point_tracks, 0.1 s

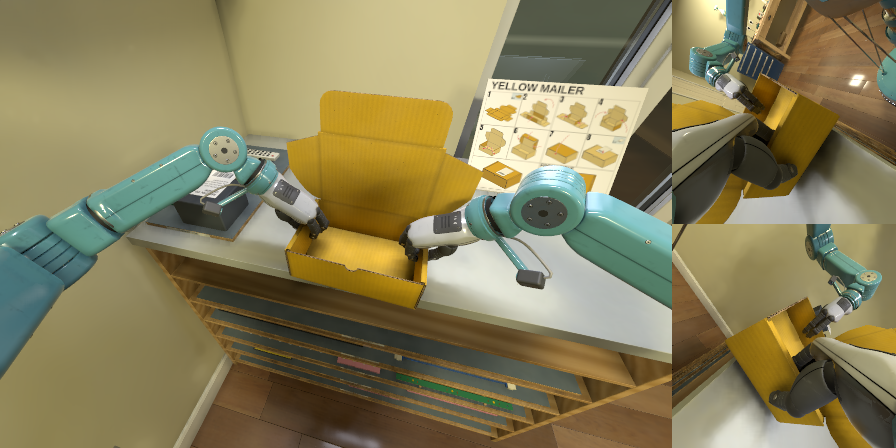R 160 60 486, 6 47 88, -98 -16 15, 4, tips 15 34 124, 21 54 125, 4 53 125. L -60 14 534, 13 49 86, -93 -24 28, 4, tips 16 -39 123, 21 -59 125, 4 -58 125. Base. Head 14 43. Camera 1314, 0 -73 -68
0: (437.3, 225.1, 0.380)
1: (425.2, 255.4, 0.484)
2: (412.2, 253.1, 0.488)
3: (0.015, 0.034, 0.124)
4: (0.021, 0.054, 0.125)
5: (0.004, 0.053, 0.125)
10: (290.3, 196.8, 0.431)
11: (301.3, 228.3, 0.538)
12: (311.7, 231.1, 0.531)
13: (0.016, -0.039, 0.123)
14: (0.021, -0.059, 0.125)
15: (0.004, -0.058, 0.125)
base: (0.000, 0.000, 0.000)
head: (0.251, 0.748)

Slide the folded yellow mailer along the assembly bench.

0: (436.7, 226.4, 0.378)
1: (423.4, 256.4, 0.482)
2: (412.7, 254.5, 0.485)
3: (0.016, 0.050, 0.118)
4: (0.020, 0.042, 0.120)
5: (0.004, 0.048, 0.122)
10: (289.3, 197.4, 0.429)
11: (301.1, 229.1, 0.536)
12: (309.7, 231.6, 0.530)
13: (0.017, -0.054, 0.118)
14: (0.020, -0.050, 0.121)
15: (0.005, -0.052, 0.122)
